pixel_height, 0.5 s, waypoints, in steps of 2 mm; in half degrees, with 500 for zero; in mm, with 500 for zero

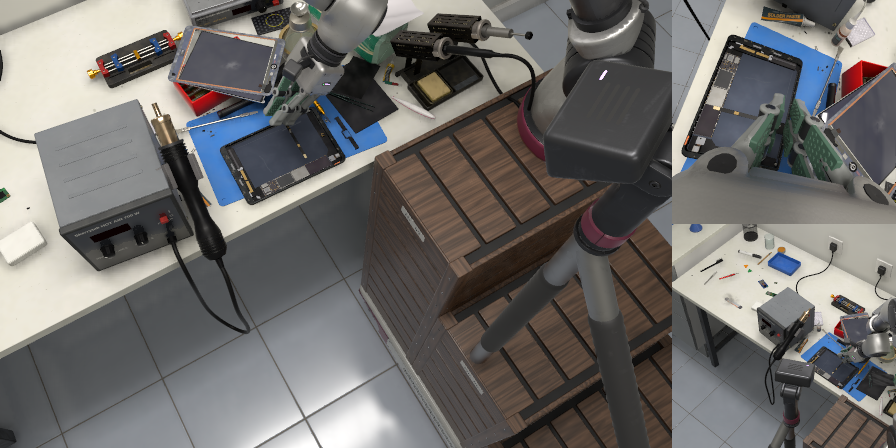R -97 961 645, -53 81 -25, -47 -4 88, 11. Camera 1821, 0 91 40, 100 0 0

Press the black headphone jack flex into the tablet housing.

R302106423500500500497
